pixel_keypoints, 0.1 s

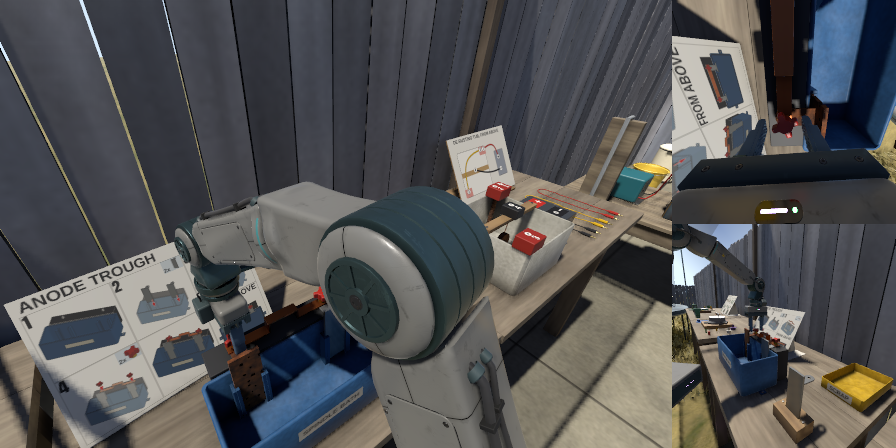R -195 212 594, 1 85 53, 63 41 -66, 50. Base. Camera 656, 0 -85 -53

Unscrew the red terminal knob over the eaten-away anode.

R384595500398643510395689489 B500500500
